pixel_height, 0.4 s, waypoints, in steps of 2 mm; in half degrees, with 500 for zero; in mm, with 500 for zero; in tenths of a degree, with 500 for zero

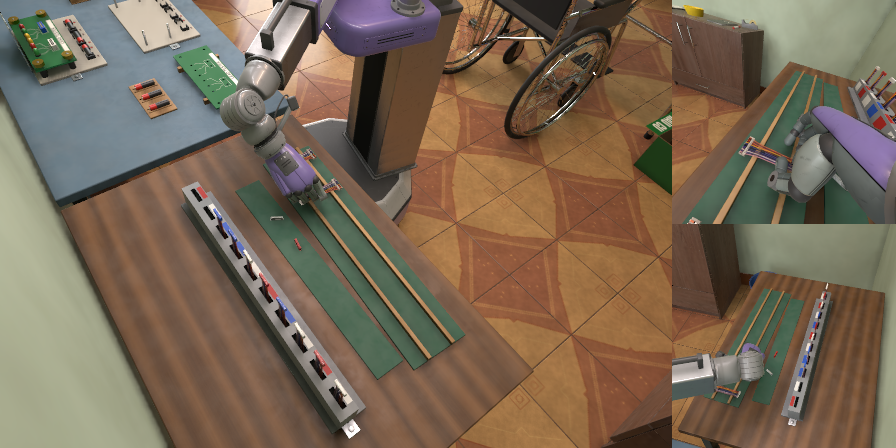R 9 760 633, 35 91 24, 55 0 -83, 6, tips 17 30 104, 18 65 105, 6 36 87, -9 31 78, -18 32 70. Base. Camera 1593, 6 81 58, 100 -7 0

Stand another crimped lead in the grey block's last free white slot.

R314195405500500500501t500500500i500500500m499500499r500500500l500501500 B500500500
